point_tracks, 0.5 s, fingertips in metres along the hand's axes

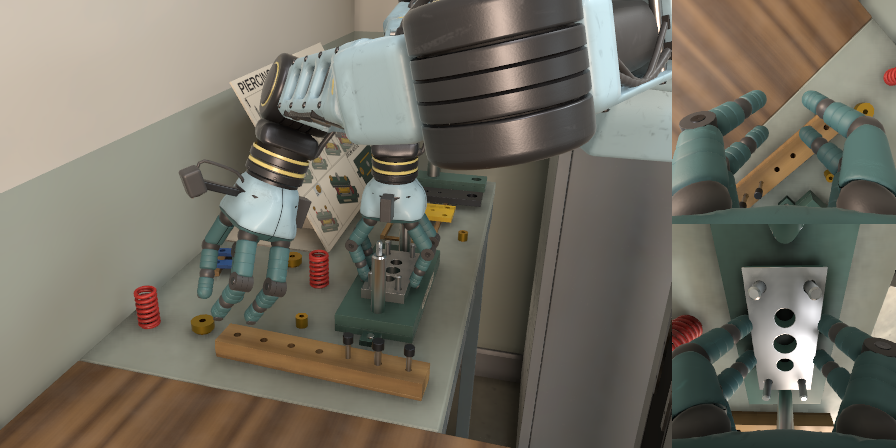R 77 61 885, 1 92 40, 96 11 -27, 51, tips 19 -33 130, 19 35 131, -19 34 131, -19 -33 131. L -111 77 668, -35 92 19, -47 -35 81, 29, tips 19 23 131, 19 -23 131, -19 -23 131, -19 23 131. Base. Camera 1273, -1 -92 -40
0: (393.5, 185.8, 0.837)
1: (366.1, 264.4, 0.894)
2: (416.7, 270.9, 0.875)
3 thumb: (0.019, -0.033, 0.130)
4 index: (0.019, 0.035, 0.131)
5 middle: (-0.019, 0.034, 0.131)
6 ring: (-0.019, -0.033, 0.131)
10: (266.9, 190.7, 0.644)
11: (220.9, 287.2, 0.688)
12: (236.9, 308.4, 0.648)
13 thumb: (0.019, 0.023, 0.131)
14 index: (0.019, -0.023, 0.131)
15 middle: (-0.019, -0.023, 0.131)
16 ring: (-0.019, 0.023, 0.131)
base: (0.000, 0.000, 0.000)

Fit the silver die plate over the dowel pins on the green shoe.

0: (393.5, 186.4, 0.836)
1: (359.3, 264.1, 0.896)
2: (423.9, 272.4, 0.872)
3 thumb: (0.019, -0.043, 0.130)
4 index: (0.019, 0.044, 0.131)
5 middle: (-0.019, 0.044, 0.131)
6 ring: (-0.019, -0.044, 0.131)
10: (267.3, 190.4, 0.644)
11: (221.3, 286.9, 0.688)
12: (237.4, 308.3, 0.647)
